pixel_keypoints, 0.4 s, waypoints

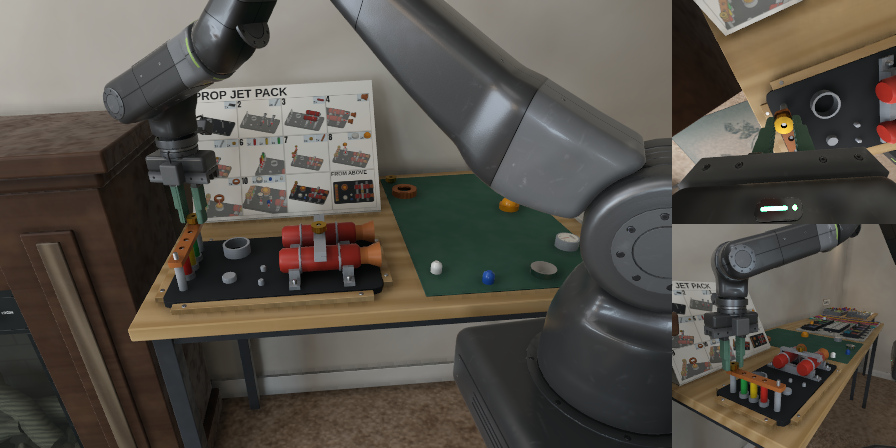R -265 -15 811, 5 89 45, 98 5 -20, 24. Camera 1229, -4 -89 -45

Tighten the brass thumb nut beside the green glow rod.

R344393500344485502371487498
